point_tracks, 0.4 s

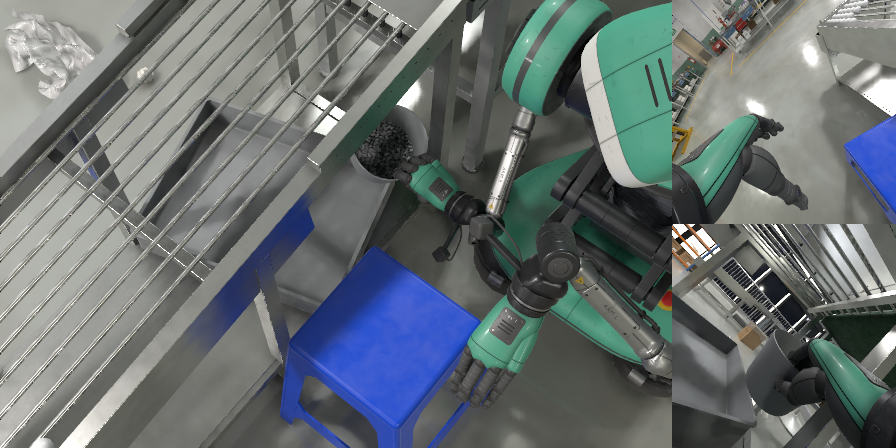R 140 -96 2005, -42 -23 88, -60 -65 -46, 0, tips 16 41 124, 21 57 125, 5 50 125, -12 49 121, -27 55 109. L 208 188 1351, 5 45 89, 64 -70 32, 96, tips 15 12 123, 21 -106 124, 4 -106 125, -13 -107 122, -28 -104 102. Camera 1972, -4 -45 -89
0: (431.8, 188.2, 1.900)
1: (405.0, 180.0, 2.009)
2: (399.5, 173.6, 2.000)
3: (0.016, 0.041, 0.124)
4: (0.021, 0.057, 0.125)
5: (0.005, 0.050, 0.125)
6: (-0.012, 0.049, 0.121)
7: (-0.027, 0.055, 0.109)
10: (491.8, 326.6, 1.244)
11: (507.2, 326.6, 1.369)
12: (458.6, 388.3, 1.332)
13: (0.015, 0.012, 0.123)
14: (0.021, -0.106, 0.124)
15: (0.004, -0.106, 0.125)
16: (-0.013, -0.107, 0.122)
17: (-0.028, -0.104, 0.102)

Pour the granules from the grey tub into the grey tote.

0: (423.3, 196.9, 1.936)
1: (402.9, 177.2, 2.042)
2: (396.3, 172.7, 2.032)
3: (0.014, 0.067, 0.112)
4: (0.020, 0.040, 0.118)
5: (0.005, 0.045, 0.122)
6: (-0.012, 0.047, 0.120)
7: (-0.027, 0.054, 0.109)
10: (492.0, 326.7, 1.244)
11: (507.3, 326.7, 1.369)
12: (458.7, 388.4, 1.332)
